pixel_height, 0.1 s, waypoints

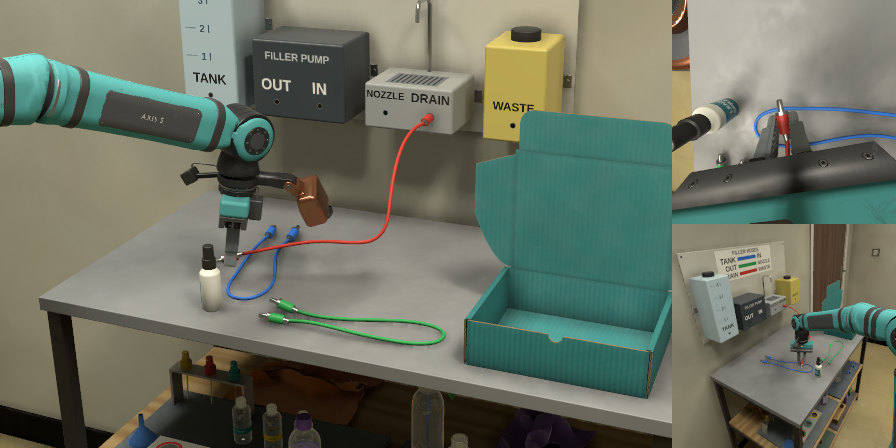R -198 754 1746, -14 99 0, -1 0 100, 15. Base. Camera 809, -1 37 93, 100 2 0

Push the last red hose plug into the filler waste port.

R228218126502515491485 B501500501
